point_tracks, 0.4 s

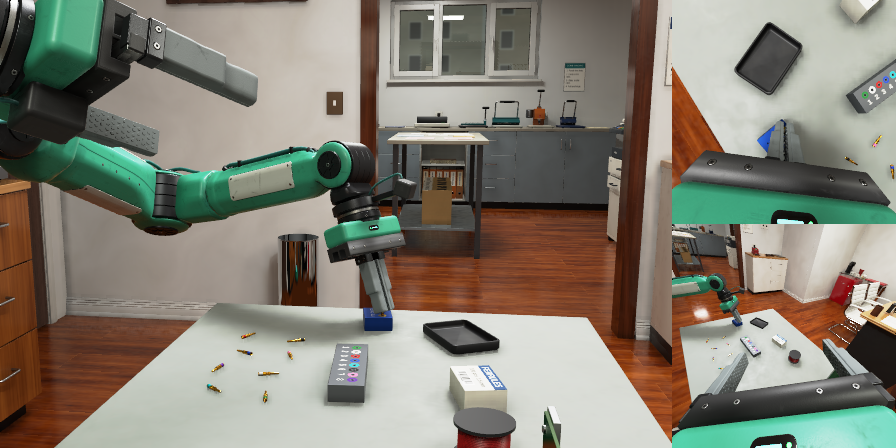R -105 -77 505, 71 23 67, 71 -21 -68, 110. L 66 114 1023, 26 96 -14, -75 11 -65, 3. Camera 320, 0 -99 -17
0: (13.7, 47.2, 0.425)
1: (137.5, 140.1, 0.549)
2: (242.5, 82.0, 0.461)
10: (359.4, 222.2, 1.040)
11: (375.8, 304.0, 1.016)
12: (387.2, 301.1, 1.031)

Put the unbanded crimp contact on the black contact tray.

0: (14.0, 47.6, 0.425)
1: (137.8, 140.2, 0.549)
2: (242.7, 82.1, 0.461)
10: (359.7, 215.9, 1.039)
11: (376.9, 297.4, 1.016)
12: (386.8, 295.0, 1.029)
